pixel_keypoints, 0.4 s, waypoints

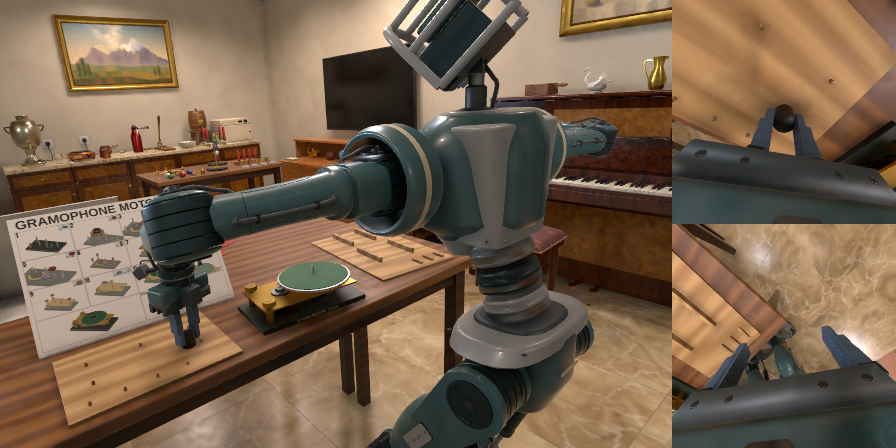R 409 -84 1254, 7 96 28, 100 -8 5, 101. L -300 225 867, 6 96 28, 51 -27 81, 26. Base. Camera 1272, -6 -96 -28

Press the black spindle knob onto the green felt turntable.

L345566500359644488350652513 B500500500
